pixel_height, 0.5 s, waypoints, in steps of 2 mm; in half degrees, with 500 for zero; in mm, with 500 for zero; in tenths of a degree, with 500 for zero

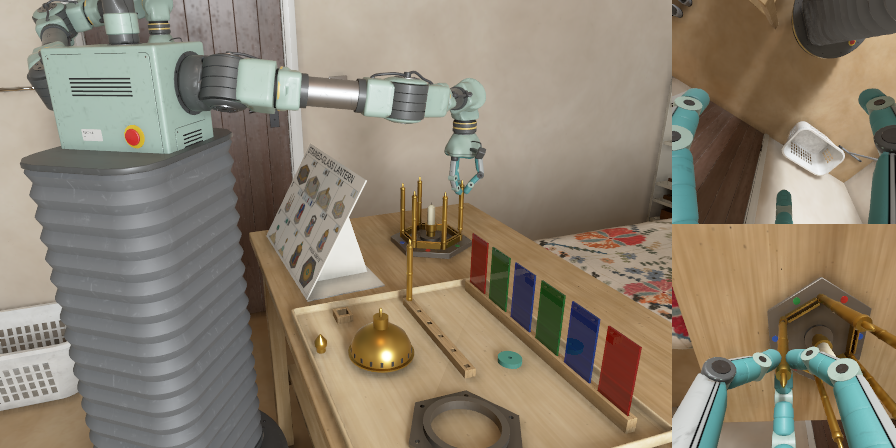R 315 429 1359, 0 100 0, -96 0 27, 7, tips 0 -12 146, 10 5 146, -10 5 146. L -492 167 1590, 0 100 0, -11 0 -99, 142, tips 0 82 147, 71 -41 147, -71 -41 147. Base. Camera 1371, -1 35 93, 100 4 0

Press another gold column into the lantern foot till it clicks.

R460192466500499500505t500520488i477485483m523484482 L167088602 B500500500
